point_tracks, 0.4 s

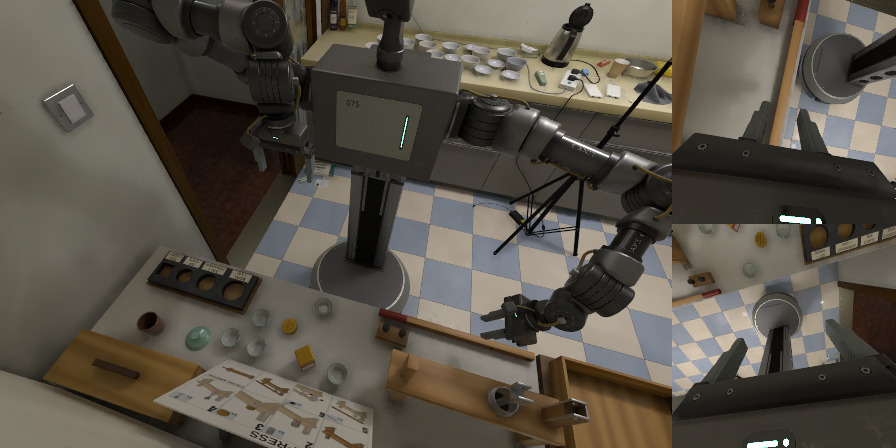R -116 -124 706, -1 63 78, -95 -25 19, 110. L 404 276 814, -45 45 77, 30 -74 61, 39. Base. Camera 924, 1 -63 -78
0: (277.9, 124.1, 0.613)
1: (311.0, 175.8, 0.694)
2: (259.8, 163.7, 0.719)
10: (527.7, 316.5, 0.721)
11: (485.5, 315.8, 0.832)
12: (485.5, 336.6, 0.796)
base: (0.000, 0.000, 0.000)

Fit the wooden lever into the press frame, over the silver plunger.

0: (277.7, 124.1, 0.613)
1: (310.8, 175.8, 0.694)
2: (259.6, 163.7, 0.719)
10: (524.0, 317.5, 0.732)
11: (482.7, 316.8, 0.842)
12: (482.7, 337.3, 0.807)
base: (0.000, 0.000, 0.001)
